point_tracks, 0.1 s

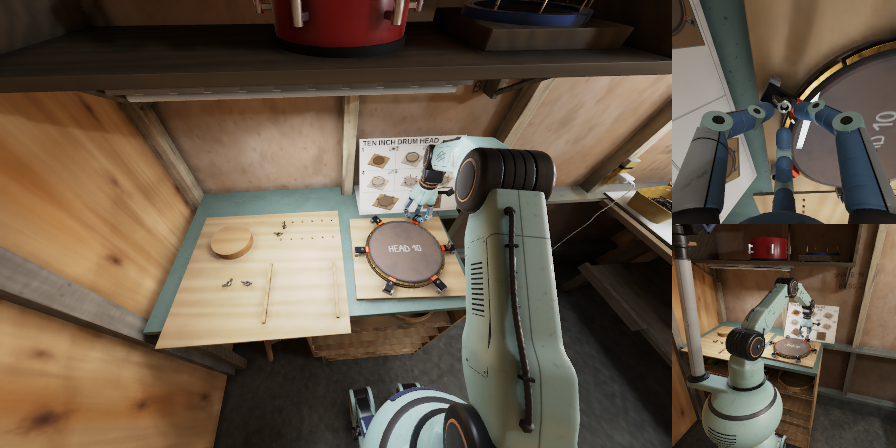R 306 -34 860, 0 65 76, -50 66 -57, 25, tips 0 -20 147, 18 10 147, -18 10 147. Base. Head -5 50. Camera 707, 0 -64 -77
0: (424.3, 190.3, 0.769)
1: (416.4, 210.5, 0.872)
2: (413.0, 217.9, 0.847)
3: (0.000, -0.020, 0.147)
4: (0.018, 0.010, 0.147)
5: (-0.018, 0.010, 0.147)
base: (0.000, 0.000, 0.000)
head: (-0.088, 0.872)

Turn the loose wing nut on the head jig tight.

0: (424.1, 191.0, 0.775)
1: (418.2, 211.8, 0.875)
2: (410.9, 217.2, 0.857)
3: (0.000, -0.021, 0.147)
head: (-0.086, 0.872)
